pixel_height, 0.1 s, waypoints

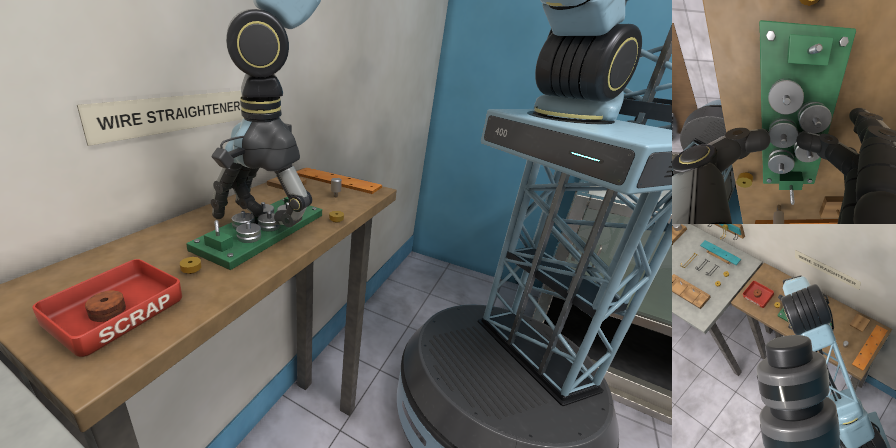R -108 271 581, 1 100 8, -85 -4 52, 31, tips 0 -29 158, 30 95 177, 0 26 161, -30 97 176. Camera 307, 2 43 90, 100 -4 0

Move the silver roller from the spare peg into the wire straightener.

R269210046500499500503t500499500i500500500m500501500r500501500
